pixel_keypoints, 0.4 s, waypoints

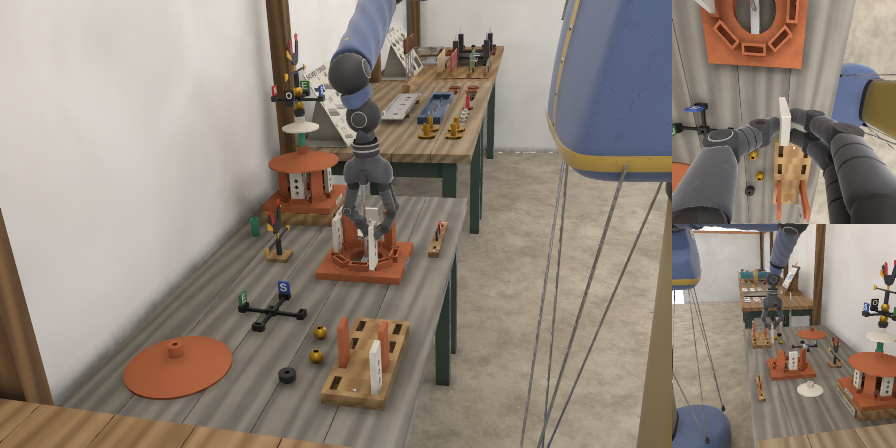R 84 9 1543, 9 93 36, 96 2 -29, 6, tips 0 -14 176, 15 14 178, -15 15 177. Base. Camera 784, -6 -92 -38

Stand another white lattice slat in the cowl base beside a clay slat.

R553407594553474591560475593t500518492i500486494m500486495
